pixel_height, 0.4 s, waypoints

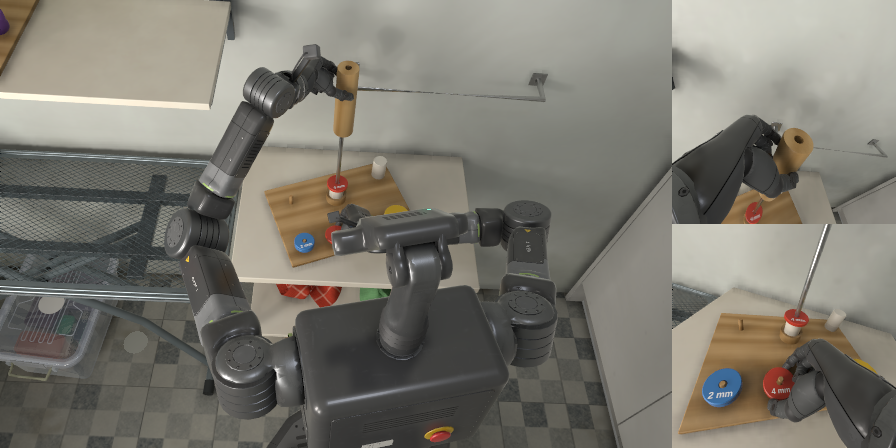R 72 1188 790, -40 91 4, 11 0 99, 31, tips 15 15 125, 14 79 126, 7 44 74, -10 40 66, -22 39 59. L 66 824 914, 80 57 16, 19 1 -98, 24, tips 14 -19 124, 14 -73 125, 7 -45 62, -10 -43 56, -22 -42 51. Base. Camera 1217, 5 82 57, 100 -6 0

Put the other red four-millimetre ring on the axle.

R337233028500500500485t502520496i503478495m500500497r500500497l501500497 L342106333500500500485t502478495i503522494m500500500r500501500l501501500 B500500500
